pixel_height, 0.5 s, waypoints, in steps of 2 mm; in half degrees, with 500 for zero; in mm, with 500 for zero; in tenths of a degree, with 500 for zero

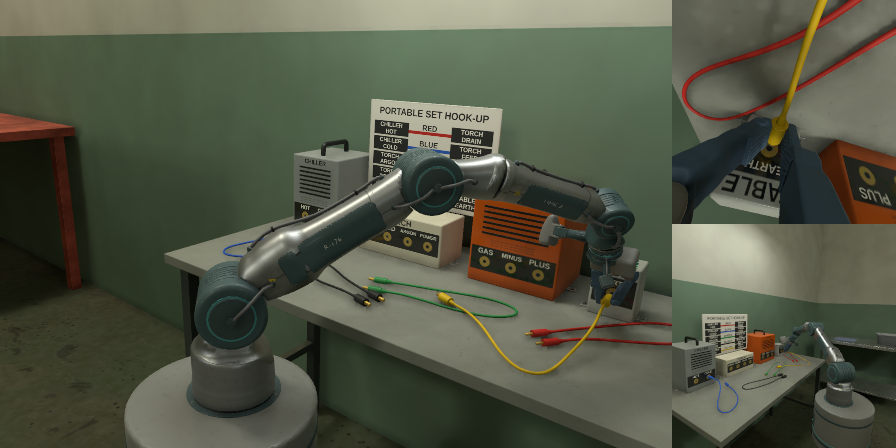R 603 486 1104, 30 87 40, -80 0 60, 17. Base. Camera 1405, 1 29 96, 100 -2 0

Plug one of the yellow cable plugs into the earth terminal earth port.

R604293460500500500483 B500500500
